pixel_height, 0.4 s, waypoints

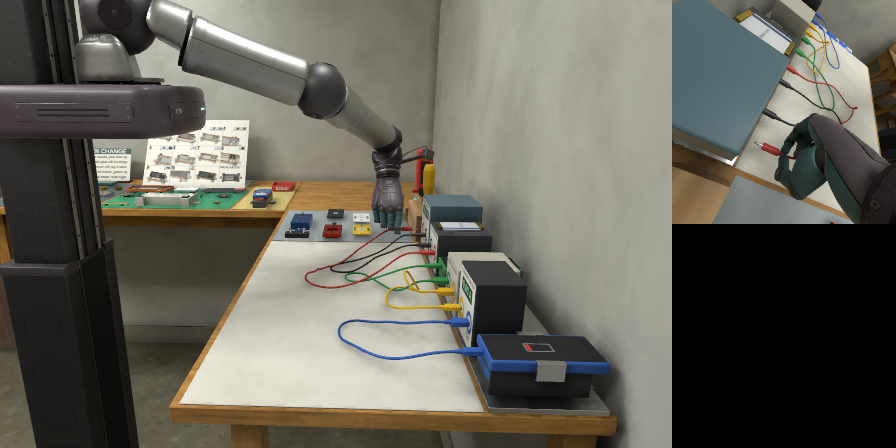R 153 337 1127, 12 98 18, -11 19 -98, 0, tips 17 37 106, 19 53 108, 7 43 68, -10 41 61, -21 40 55. Base. Camera 377, 0 27 96, 100 0 0

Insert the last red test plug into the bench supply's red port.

R401231041500503502500t501504498i501496498m500500500r500500500l500500500
